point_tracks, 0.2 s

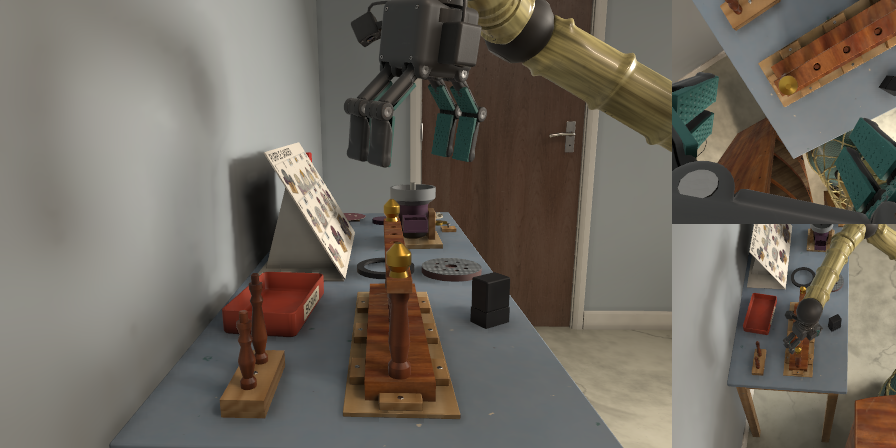R 79 -66 502, -8 95 29, 78 -12 61, 112. Camera 321, -3 -98 -21
0: (427.8, 34.3, 0.468)
1: (364.2, 161.5, 0.462)
2: (452.9, 156.6, 0.543)

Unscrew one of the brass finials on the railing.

0: (399.8, 50.6, 0.492)
1: (348.8, 175.2, 0.481)
2: (440.1, 165.1, 0.557)
